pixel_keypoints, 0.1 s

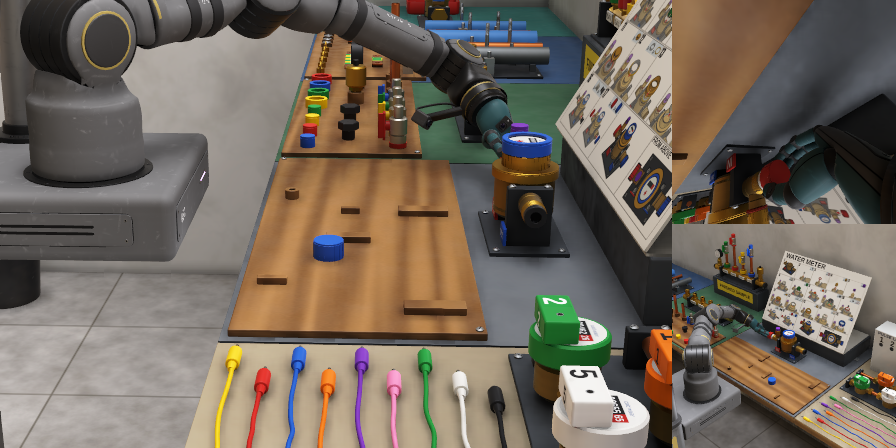R 224 -78 1428, -5 33 -94, 70 68 20, 26, tips 12 19 104, 19 56 105, 5 58 105. Base. Camera 1264, 0 -95 -32

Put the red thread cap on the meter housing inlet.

R666373495666398496683423494t501517496i499490497m500492497 B500500500
